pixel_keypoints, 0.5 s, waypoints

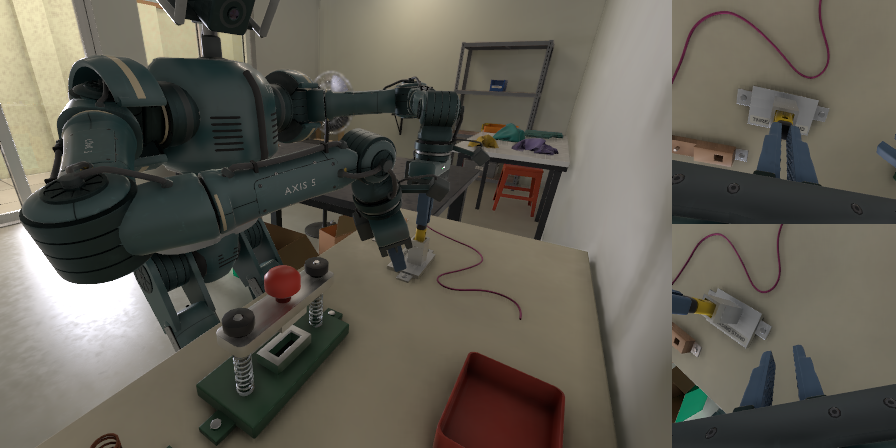R 103 57 559, 31 69 65, 14 64 -75, 22. L 178 -13 665, -2 92 39, -55 31 -78, 8. Base. Camera 356, 3 -92 -40

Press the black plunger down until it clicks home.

R545473499557536500564562500 L595400504583491501589484508 B500500500
